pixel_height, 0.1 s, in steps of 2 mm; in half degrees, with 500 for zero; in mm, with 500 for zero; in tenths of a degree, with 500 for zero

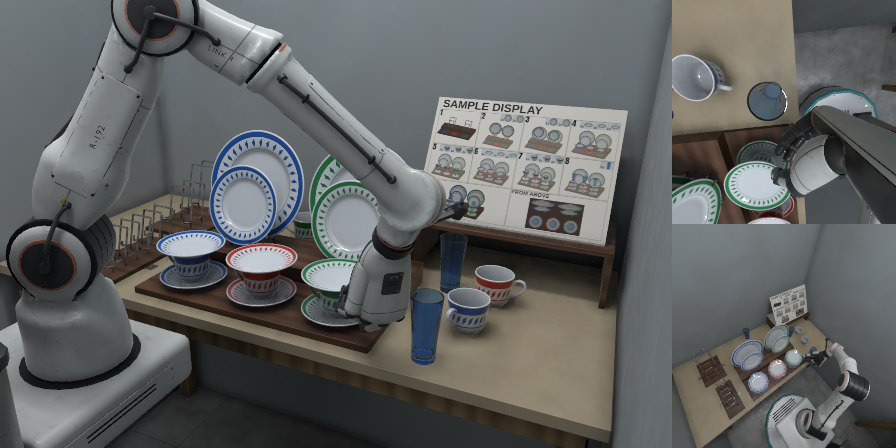R 50 491 962, -36 42 83, 10 91 -41, 19, tips 21 46 176, 34 87 178, 9 87 178, -14 57 94, -31 55 85. Base. Camera 1367, 0 35 94, 100 -1 0

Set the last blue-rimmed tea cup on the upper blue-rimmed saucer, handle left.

R365279451497498498505t500496500i500504500m500503500r500500500l500500500
